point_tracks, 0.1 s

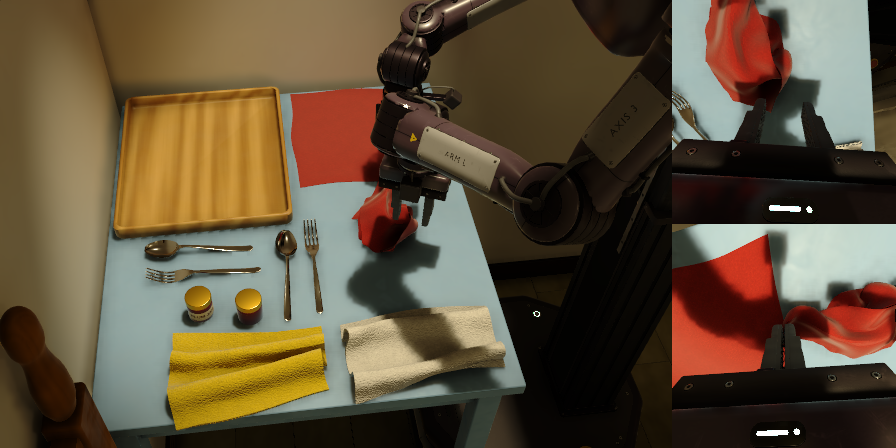R 115 -126 1403, 0 66 75, -3 75 -66, 2. L 129 -16 1284, 0 66 75, 95 23 -20, 40. Base. Camera 1039, 0 -66 -75
0: (401.0, 104.9, 1.313)
1: (396.9, 151.2, 1.410)
2: (397.2, 159.2, 1.396)
10: (416.0, 162.8, 1.194)
11: (427.7, 217.5, 1.278)
12: (393.5, 209.6, 1.290)
base: (0.000, 0.000, 0.000)

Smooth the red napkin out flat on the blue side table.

0: (401.6, 104.8, 1.312)
1: (397.2, 151.0, 1.410)
2: (397.2, 159.4, 1.395)
10: (415.8, 162.8, 1.195)
11: (427.5, 217.5, 1.279)
12: (393.4, 209.5, 1.291)
